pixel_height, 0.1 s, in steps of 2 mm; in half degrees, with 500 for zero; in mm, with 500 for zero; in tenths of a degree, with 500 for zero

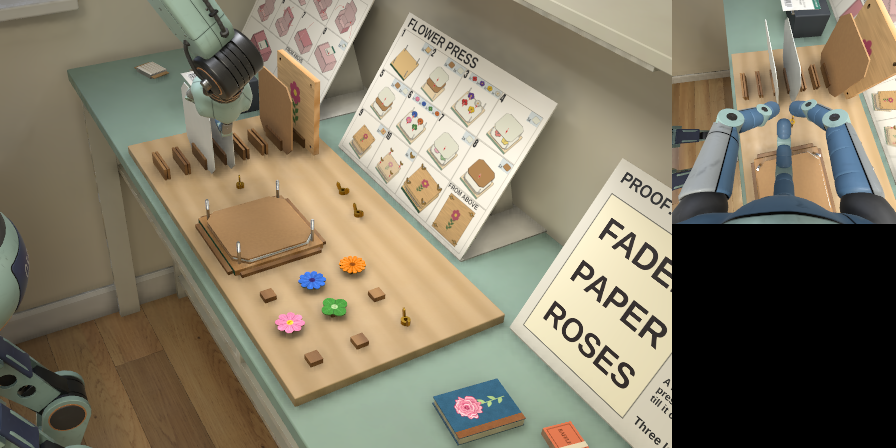R -181 640 1190, -18 67 72, 95 30 -4, 14, tips 0 -15 147, 13 8 147, -13 7 146. Base. Camera 1632, 2 59 81, 100 -3 0

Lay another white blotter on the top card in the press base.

R211094501475507513501t500501500i500500500m500500500 B500500500
